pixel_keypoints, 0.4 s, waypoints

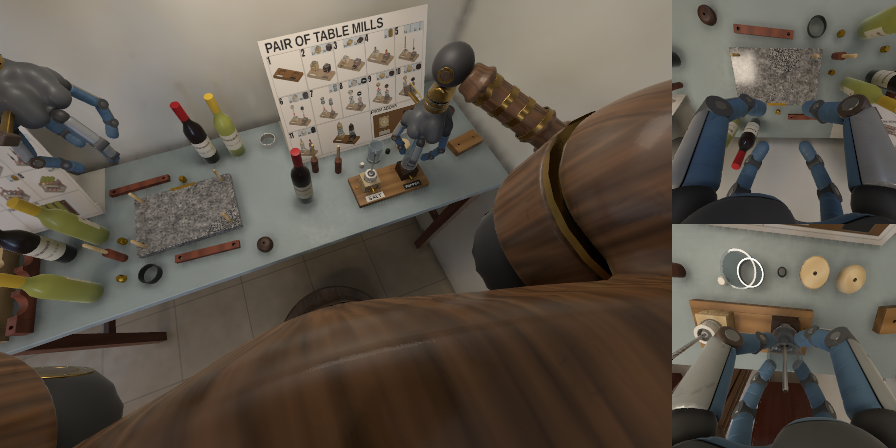R 244 -224 781, 0 38 92, 94 31 -13, 45, tips 0 -32 179, 34 0 179, 0 33 179, -31 0 178. L -523 -164 536, 0 38 92, -42 84 -35, 76, tips 0 48 179, 48 0 179, 0 -48 179, -48 0 179. Base. Camera 1621, 0 -38 -92

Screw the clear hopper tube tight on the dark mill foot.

R589349500564393494588392506t500499500i501500500m500501500r499500500 L195316501240412498275360502t500499500i500500500m500500500r500500500 B500500500
